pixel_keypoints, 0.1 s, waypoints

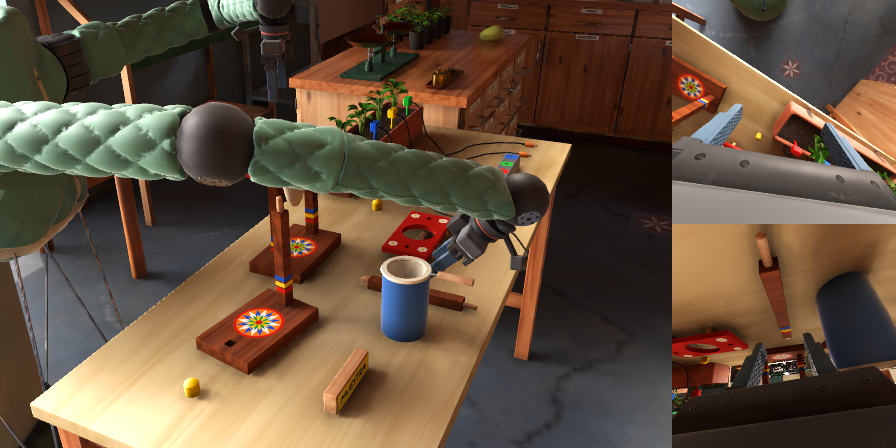R 183 71 1190, -59 53 61, -40 46 -79, 52. L -138 -320 1537, 1 89 46, 10 -46 88, 110. Base. Camera 697, -1 -89 -46

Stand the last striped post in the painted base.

R645524512604560510591588510 L439221500446287500437310500 B500500500
